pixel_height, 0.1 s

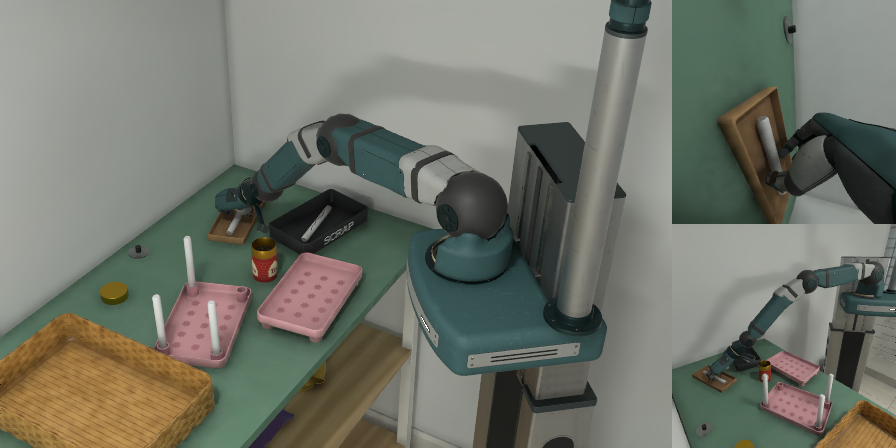R -233 1266 1903, 14 77 62, -98 0 21, 14, tips 15 26 125, 15 67 126, 7 43 74. Base. Camera 1289, 0 56 83, 100 0 0

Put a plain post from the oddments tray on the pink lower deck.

R238214017500500500501t500500500i500500500m500500500 B500500500
